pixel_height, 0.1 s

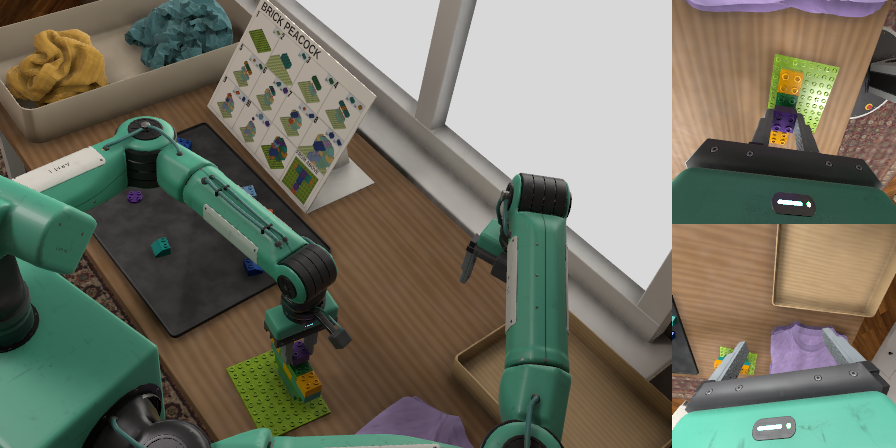R 352 947 765, 0 100 0, 81 0 -58, 110. L 45 1117 751, 0 100 0, -87 0 -50, 30. Camera 1225, 7 73 68, 100 -10 0

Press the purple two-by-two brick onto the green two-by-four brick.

R498293278 L296352103500500500470
